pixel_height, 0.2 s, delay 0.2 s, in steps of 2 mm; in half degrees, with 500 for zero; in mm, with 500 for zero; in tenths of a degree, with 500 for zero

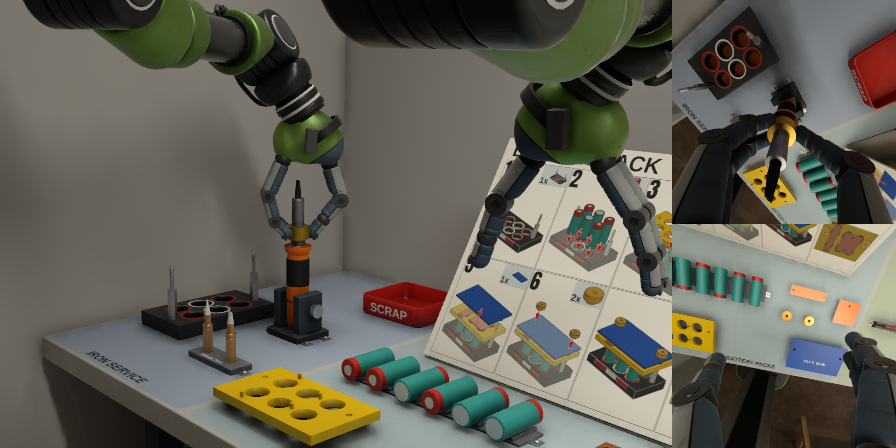R 194 176 725, 2 100 4, 87 0 -50, 126, tips 0 -75 146, 12 74 147, -12 74 147. L -45 232 1131, -9 100 -2, 99 10 12, 18, tips 0 18 143, 12 -17 145, -12 -18 146. Base. Camera 1178, 0 20 98, 100 -1 0

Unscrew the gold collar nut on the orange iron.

R563261501500500500500 L298226474501420499485t500469484i500526488m500527487 B500500500
